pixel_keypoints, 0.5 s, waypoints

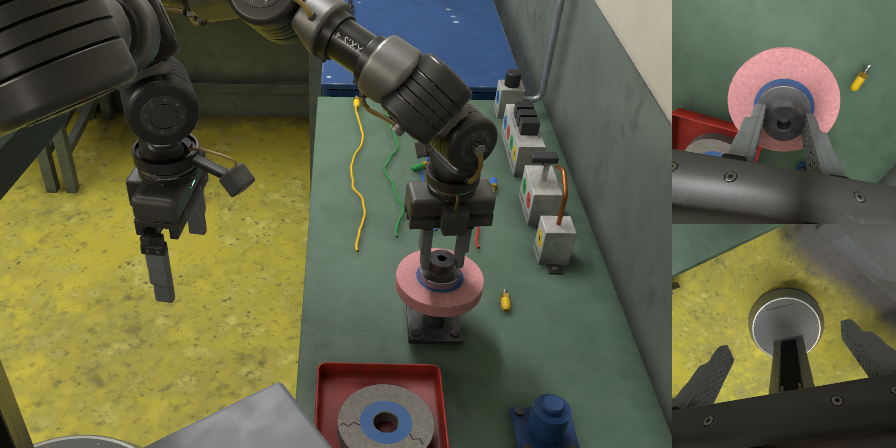R -179 38 894, -1 78 62, -16 61 -77, 110. L 149 48 1080, -1 78 63, 100 -4 7, 37. Camera 842, 1 -78 -62

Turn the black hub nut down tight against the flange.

R334420500 L613448500615567481593535518
